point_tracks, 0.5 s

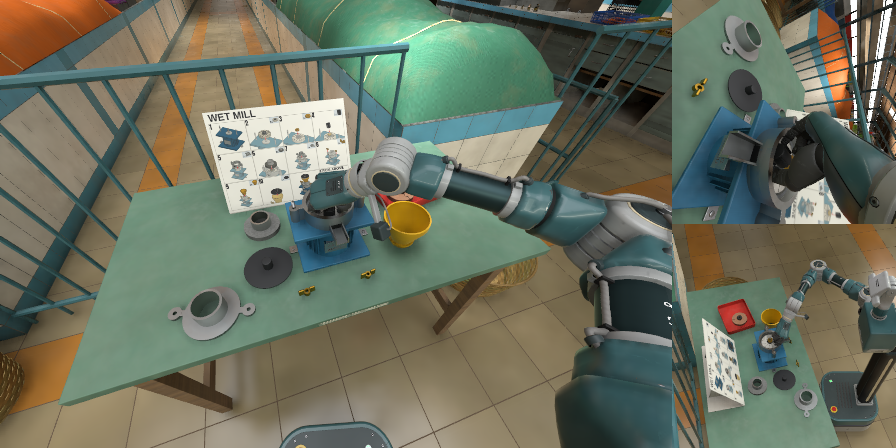R -17 -33 582, -2 22 98, -100 2 -2, 23, tips 15 20 124, 15 73 126, 6 44 75, -10 40 66, -21 39 60. Base. Head -3 47. Camera 569, 0 -67 -74
0: (326.8, 191.6, 0.465)
1: (336.8, 208.9, 0.582)
2: (318.6, 209.3, 0.581)
3: (0.015, 0.020, 0.124)
4: (0.015, 0.073, 0.126)
5: (0.006, 0.044, 0.075)
6: (-0.010, 0.040, 0.066)
7: (-0.021, 0.039, 0.060)
base: (0.000, 0.000, 0.000)
head: (-0.060, 0.828)

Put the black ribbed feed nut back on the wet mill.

0: (326.8, 191.6, 0.464)
1: (331.9, 209.0, 0.582)
2: (323.5, 209.2, 0.581)
3: (0.016, 0.035, 0.122)
4: (0.016, 0.057, 0.123)
5: (0.006, 0.044, 0.072)
6: (-0.010, 0.040, 0.063)
7: (-0.021, 0.039, 0.058)
head: (-0.062, 0.827)
